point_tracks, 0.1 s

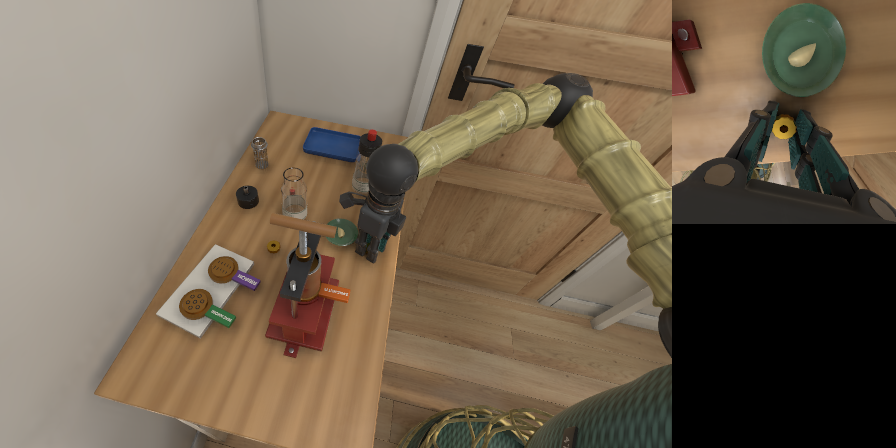R 79 51 748, -7 62 78, 59 -61 54, 26. Camera 628, 7 -62 -78
0: (379.5, 211.0, 0.654)
1: (364.7, 252.4, 0.735)
2: (375.5, 239.3, 0.760)

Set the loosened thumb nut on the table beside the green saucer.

0: (379.3, 211.5, 0.655)
1: (363.0, 254.7, 0.733)
2: (376.7, 238.0, 0.764)
